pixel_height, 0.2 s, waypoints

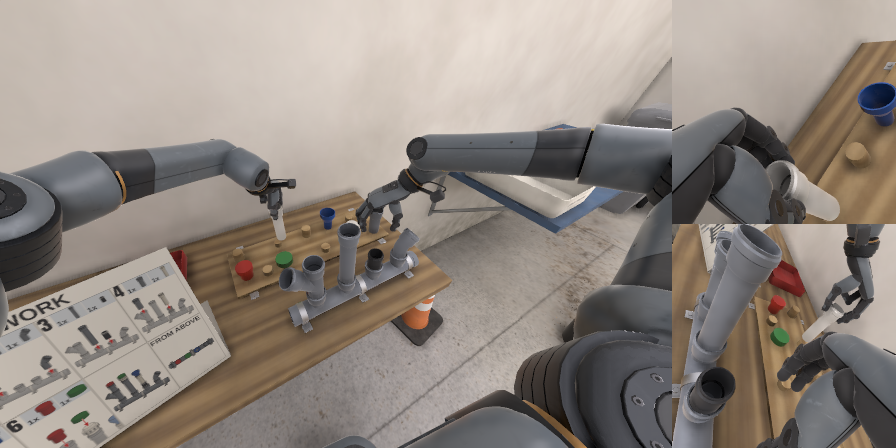R 118 427 475, 0 100 -2, -100 0 9, 64, tips 16 7 124, 27 87 125, 6 87 125, -13 41 66. L -184 435 557, -1 100 0, 9 0 -100, 32, tips 16 -22 123, 26 -70 125, 6 -71 125, -13 -40 59. Base. Head -19 41. Camera 613, 0 66 75, 100 0 0

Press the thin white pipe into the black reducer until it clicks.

R377213186501504500501t500500500i500500500m500501500r500500500 L284204212500510500485t504466488i499517495m500520492r500499498 B500500500
